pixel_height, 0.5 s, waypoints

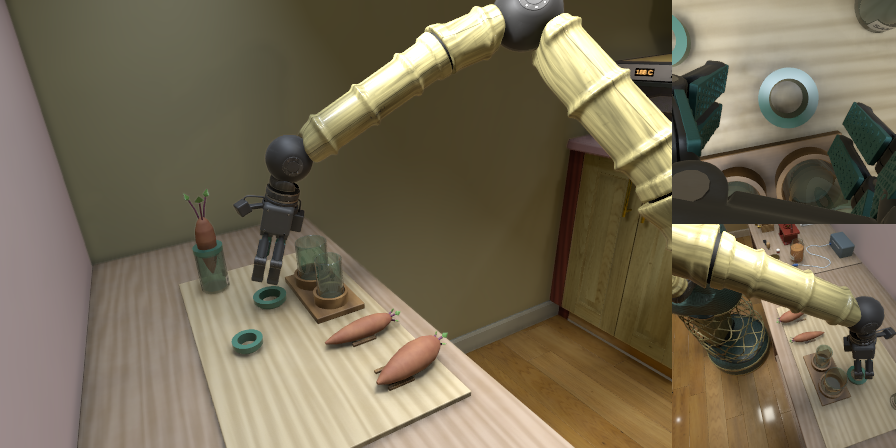R -169 423 801, -30 95 4, -1 -5 100, 91. Camera 532, -3 39 92, 100 7 0

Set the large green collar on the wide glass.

R269275072496457489503
